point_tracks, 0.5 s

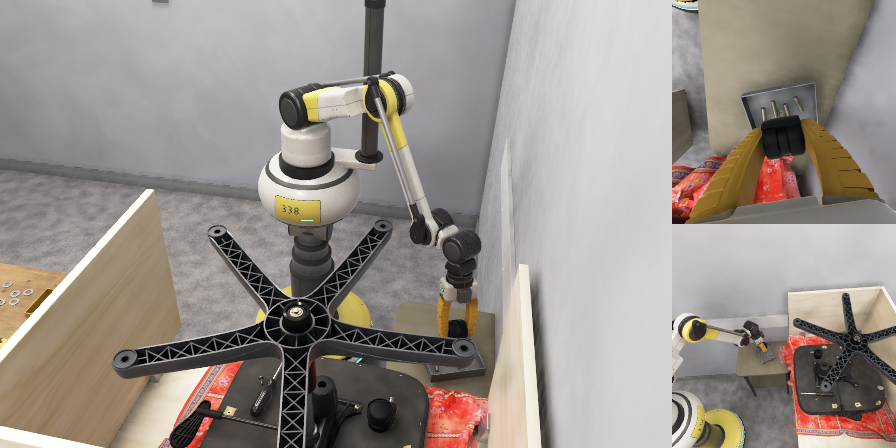R 316 291 1569, 3 90 43, 99 -10 14, 47. Camera 1889, 0 -82 -57
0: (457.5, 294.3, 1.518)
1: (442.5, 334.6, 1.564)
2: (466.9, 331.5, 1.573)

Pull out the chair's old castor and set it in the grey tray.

0: (455.5, 304.3, 1.538)
1: (442.5, 343.6, 1.585)
2: (463.2, 341.0, 1.593)
